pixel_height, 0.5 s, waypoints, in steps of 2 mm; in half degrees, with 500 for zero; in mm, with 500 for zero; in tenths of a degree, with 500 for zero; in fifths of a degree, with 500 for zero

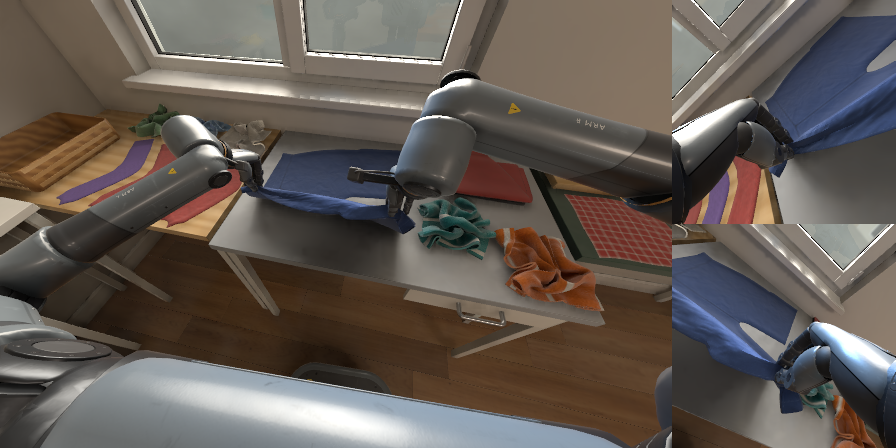R 120 356 321, -1 100 -1, 25 1 97, 0, tips 16 40 123, 24 56 125, 6 55 125, -13 48 121. L -225 426 469, 0 100 0, -25 0 -97, 1, tips 17 -40 124, 24 -56 126, 6 -58 125, -13 -49 121. Base. Head 8 52. Camera 1299, 0 79 62, 100 0 0

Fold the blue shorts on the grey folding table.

R400173492500500500500t507538478i498474487m500485492r500500500 L259171448500500500499t506459476i498527486m500514493r500500500
